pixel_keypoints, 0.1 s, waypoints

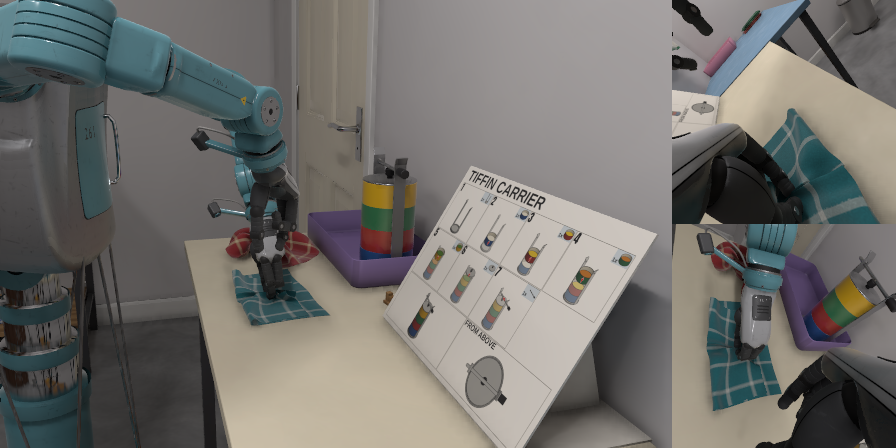R -104 30 984, -13 99 9, 50 -2 87, 24, tips 15 20 124, 15 74 125, 7 43 74. L -124 128 1170, 4 95 30, -36 -26 89, 0, tips 16 -39 121, 17 -57 122, 6 -44 71. Base. Camera 1232, 2 -96 -27

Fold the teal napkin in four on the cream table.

R443413500426528502441526498t500501500i500499500m500500499 L428509499431596502434604497t499504502i499497502m500500497 B500500500
